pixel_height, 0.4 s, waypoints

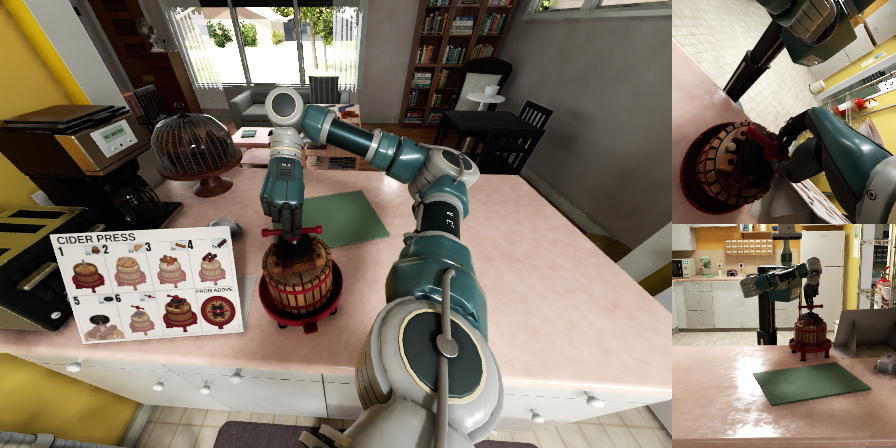R -94 319 349, -14 99 -4, 12 -3 -99, 25, tips 14 25 125, 24 64 126, 6 65 125, -10 43 56, -22 42 51. Base. Head -61 41. Camera 592, 0 66 75, 100 0 0

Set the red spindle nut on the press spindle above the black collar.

R291227270491565497485t503527491i497484494m500491497r500500500l500500500 B500500500
